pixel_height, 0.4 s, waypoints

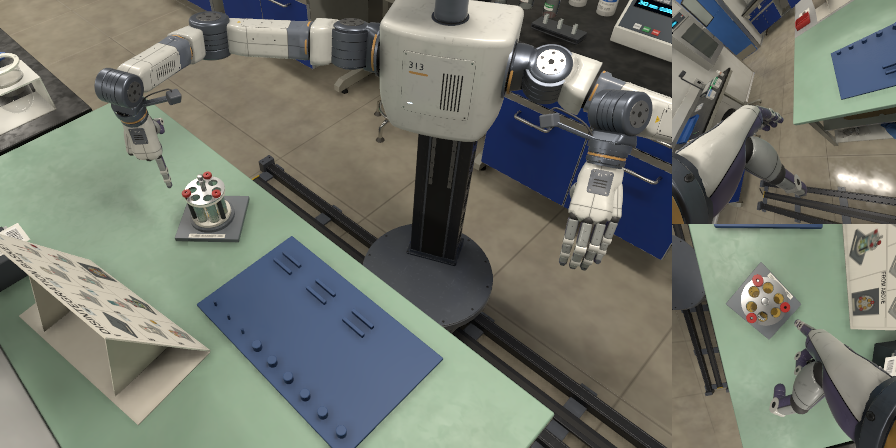R -456 813 1018, -1 67 75, 1 75 -67, 60, tips 15 17 107, 28 143 97, 5 41 64, -10 38 59, -21 38 54. L 374 750 635, 0 100 0, 37 0 93, 96, tips 15 12 123, 21 -105 124, 4 -107 125, -13 -106 122, -28 -105 102. Base. Camera 1008, -4 74 67, 100 6 0

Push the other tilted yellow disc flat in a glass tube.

R183134197500481500501t500500500i500501499m500500500r500500500l501500500 Lt500500500m500499500r500501500l500500500 B500500500
